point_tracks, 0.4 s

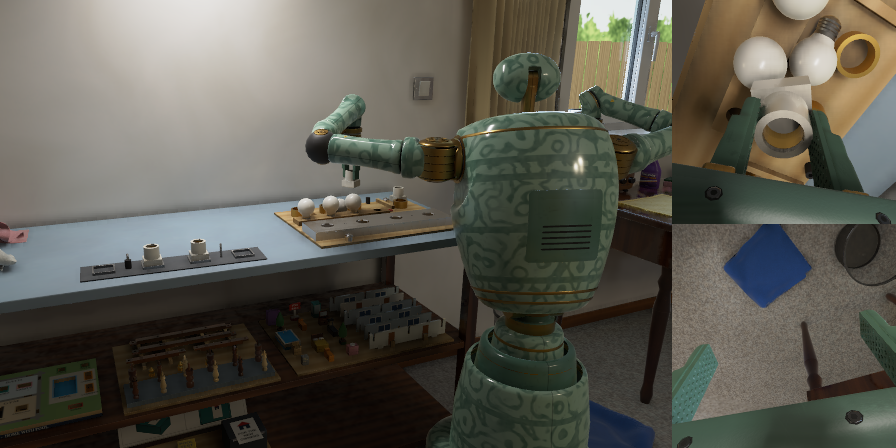R 817 -193 1917, -1 96 28, -30 -27 92, 110. L 48 -160 1888, 0 96 29, -64 -22 73, 37. Base. Camera 522, 1 -96 -28
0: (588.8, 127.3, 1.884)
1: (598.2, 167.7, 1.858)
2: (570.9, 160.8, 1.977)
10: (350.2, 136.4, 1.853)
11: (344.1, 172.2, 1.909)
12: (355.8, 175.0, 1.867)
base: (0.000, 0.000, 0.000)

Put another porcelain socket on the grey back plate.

0: (588.8, 127.2, 1.884)
1: (598.2, 167.6, 1.857)
2: (570.9, 160.7, 1.976)
10: (327.7, 140.5, 1.763)
11: (321.6, 178.5, 1.810)
12: (333.7, 180.5, 1.784)
